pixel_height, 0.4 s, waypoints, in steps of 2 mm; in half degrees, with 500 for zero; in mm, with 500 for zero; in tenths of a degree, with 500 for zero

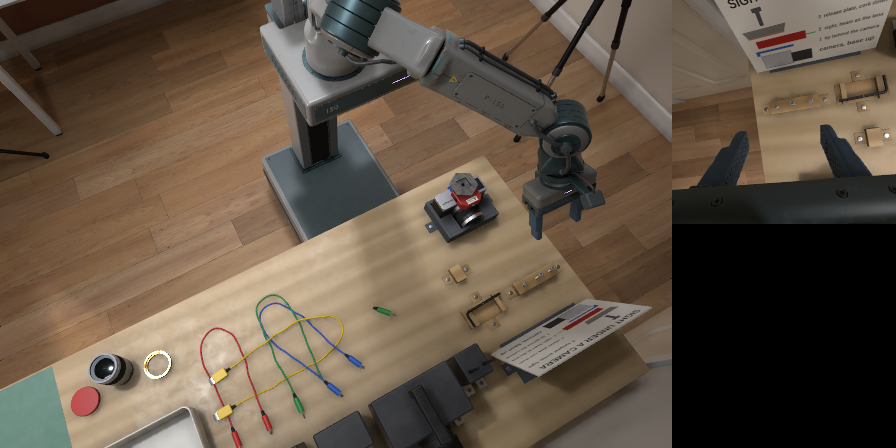R 401 778 345, 28 91 -30, -91 15 -39, 71. Base. Camera 1841, -2 91 41, 100 2 0

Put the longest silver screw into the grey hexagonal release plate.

R570244523532487531500 B500500500
